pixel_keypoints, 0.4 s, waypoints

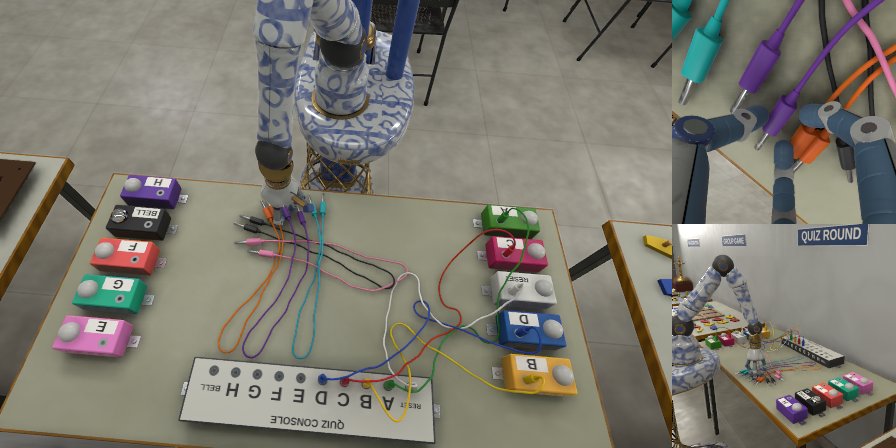R -142 -37 960, -6 44 90, -92 32 -22, 30, tips 0 -23 146, 21 11 146, -20 11 146. Base. Camera 844, 3 -49 -87

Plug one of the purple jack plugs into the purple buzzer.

R444444507453477504441482508t500508500i491495500m509495500
